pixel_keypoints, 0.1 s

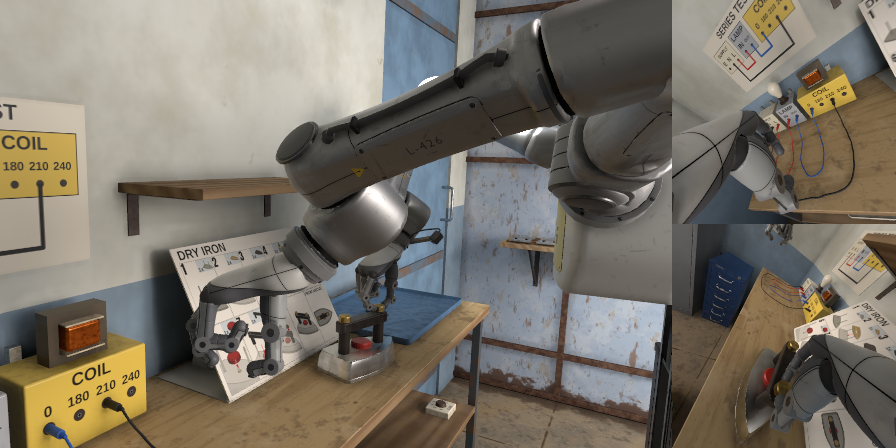R 92 187 1111, -3 99 14, -77 7 -63, 10, tips 16 31 122, 19 67 123, 6 47 78, -11 43 69. L -116 161 564, -19 98 9, 98 20 -9, 19, tips 16 -26 122, 17 -75 123, 6 -47 80, -11 -43 71. Base. Camera 448, 3 -99 -13

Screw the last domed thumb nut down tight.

R544544500545624494537625506t501510497i501494498m501500498r500500497 L414557501414720500377707501t499500500i499500500m500500500r500500500 B500500500
